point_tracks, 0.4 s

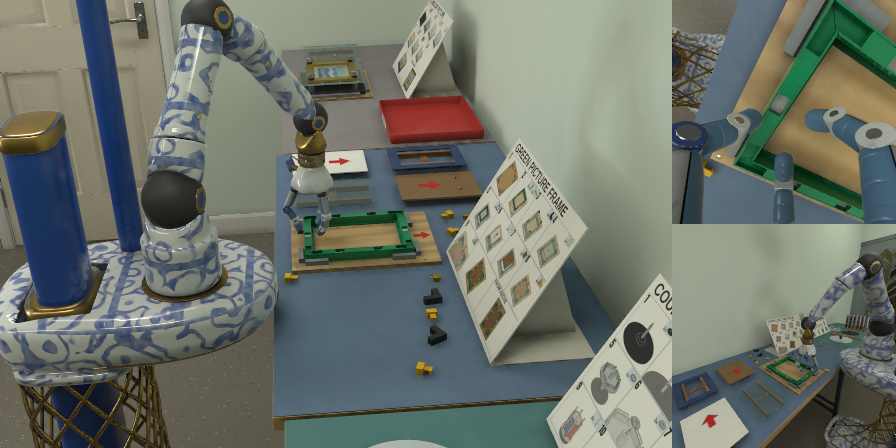R -52 1 1868, 1 89 45, 100 -4 6, 43, tips 0 -30 147, 25 15 147, -25 15 146. Base. Camera 901, -4 -89 -45
0: (310.9, 174.6, 1.814)
1: (298.0, 224.0, 1.866)
2: (325.9, 223.0, 1.870)
3: (0.000, -0.030, 0.147)
4: (0.025, 0.015, 0.147)
5: (-0.025, 0.015, 0.146)
base: (0.000, 0.000, 0.000)

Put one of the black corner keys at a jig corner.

0: (333.0, 183.6, 1.743)
1: (319.3, 234.5, 1.796)
2: (348.3, 234.0, 1.797)
5: (-0.026, 0.015, 0.146)
